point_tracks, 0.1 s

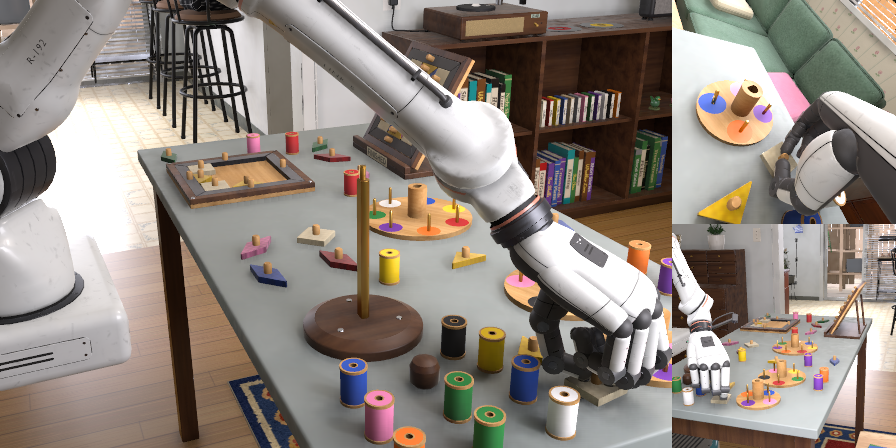R 282 175 836, 6 93 35, 89 11 -45, 0, tips 25 50 154, 26 80 156, 9 62 103, -14 57 92, -30 56 83. Base. Camera 1246, -1 -93 -37
0: (603.2, 284.4, 0.794)
1: (586.8, 383.3, 0.841)
2: (606.1, 387.1, 0.832)
3: (0.025, 0.050, 0.154)
4: (0.026, 0.080, 0.156)
5: (0.009, 0.062, 0.103)
6: (-0.014, 0.057, 0.092)
7: (-0.030, 0.056, 0.083)
base: (0.000, 0.000, 0.000)

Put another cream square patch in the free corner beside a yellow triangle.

0: (599.8, 263.6, 0.792)
1: (583.5, 363.8, 0.839)
2: (603.0, 367.5, 0.830)
3: (0.026, 0.056, 0.152)
4: (0.027, 0.075, 0.154)
5: (0.009, 0.062, 0.098)
6: (-0.014, 0.057, 0.088)
7: (-0.029, 0.057, 0.079)
